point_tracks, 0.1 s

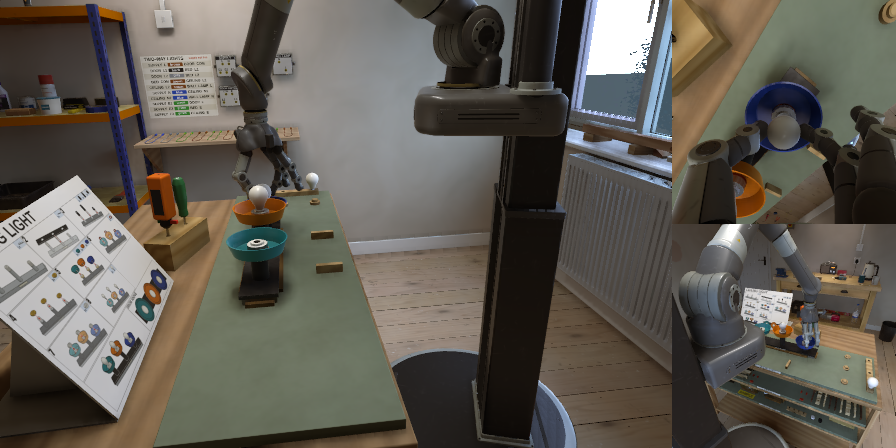R -195 -91 1182, 3 93 35, 76 -25 60, 38, tips 0 -33 176, 30 95 176, 0 29 178, -30 97 175. Base. Camera 476, -3 -93 -35
0: (257.3, 143.6, 1.140)
1: (252.1, 190.9, 1.165)
2: (270.8, 186.4, 1.200)
3: (0.000, -0.033, 0.176)
4: (0.030, 0.095, 0.176)
5: (0.000, 0.029, 0.178)
6: (-0.030, 0.097, 0.175)
base: (0.000, 0.000, 0.000)

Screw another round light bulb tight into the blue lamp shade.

0: (257.8, 143.4, 1.139)
1: (253.8, 189.3, 1.177)
2: (270.2, 187.7, 1.186)
3: (0.000, -0.023, 0.173)
5: (0.000, 0.015, 0.174)
6: (-0.030, 0.094, 0.176)
